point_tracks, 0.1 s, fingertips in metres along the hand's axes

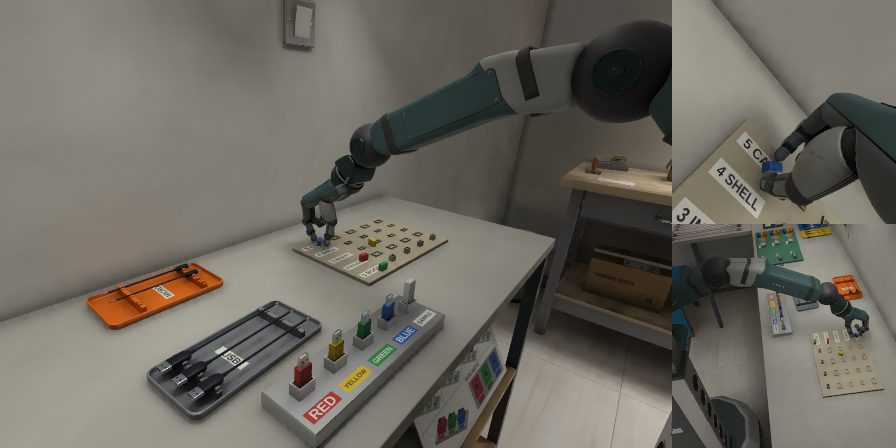R -34 29 796, 2 91 42, -79 -25 56, 9, tips 15 30 125, 15 64 126, 6 43 75. Base. Camera 328, 5 -94 -35
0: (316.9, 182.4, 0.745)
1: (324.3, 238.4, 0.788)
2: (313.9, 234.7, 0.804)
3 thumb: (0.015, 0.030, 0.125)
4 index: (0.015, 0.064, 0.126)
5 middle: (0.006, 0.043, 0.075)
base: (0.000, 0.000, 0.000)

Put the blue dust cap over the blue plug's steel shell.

0: (317.0, 182.3, 0.745)
1: (322.8, 237.8, 0.790)
2: (315.4, 235.2, 0.802)
3 thumb: (0.015, 0.036, 0.125)
4 index: (0.016, 0.058, 0.126)
